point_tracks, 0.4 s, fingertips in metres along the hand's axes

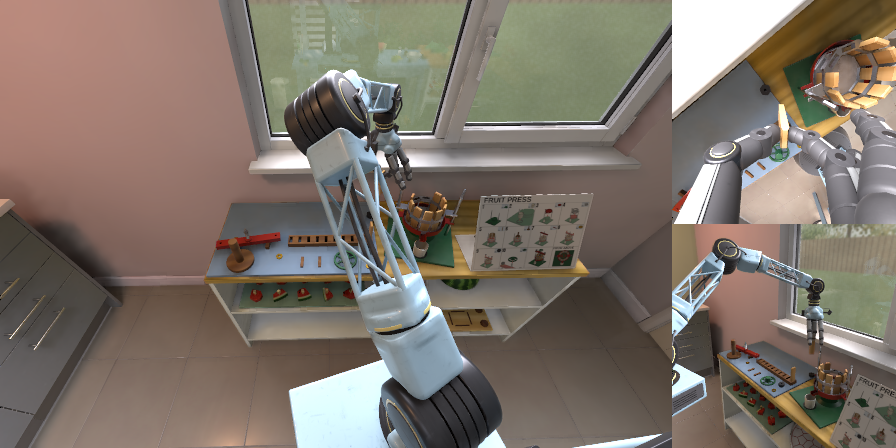R 177 -196 1044, 9 71 70, 78 38 -49, 4, tips 0 -15 175, 30 95 176, 0 13 177, -30 102 174. Camera 918, 0 -69 -72
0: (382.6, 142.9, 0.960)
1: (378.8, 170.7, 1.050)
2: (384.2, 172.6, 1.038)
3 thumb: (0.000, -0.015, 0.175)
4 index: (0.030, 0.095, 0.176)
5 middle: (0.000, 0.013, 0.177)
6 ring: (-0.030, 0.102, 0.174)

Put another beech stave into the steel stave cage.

0: (408.7, 137.5, 0.964)
1: (402.5, 165.8, 1.053)
2: (406.3, 168.0, 1.040)
3 thumb: (0.000, -0.003, 0.170)
5 middle: (0.000, -0.008, 0.168)
6 ring: (-0.030, 0.108, 0.170)
